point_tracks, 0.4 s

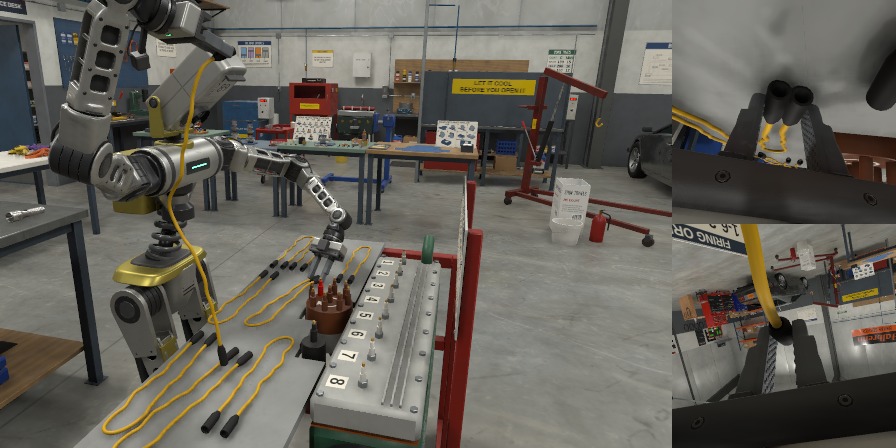R -211 -321 884, 59 18 79, -77 -20 61, 16. L -61 167 1509, -37 88 -30, 83 17 -53, 33. Base. Camera 610, 2 -96 -28
0: (164.6, 15.8, 0.789)
1: (227.1, 49.2, 0.873)
2: (215.1, 49.7, 0.895)
10: (329.9, 242.0, 1.545)
11: (322.5, 277.8, 1.495)
12: (308.9, 274.0, 1.523)
base: (0.000, 0.000, 0.000)

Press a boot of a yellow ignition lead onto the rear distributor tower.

0: (186.6, 15.7, 0.879)
1: (240.1, 54.9, 0.952)
2: (235.3, 55.2, 0.967)
10: (330.0, 239.9, 1.543)
11: (324.8, 276.4, 1.488)
12: (306.9, 271.3, 1.526)
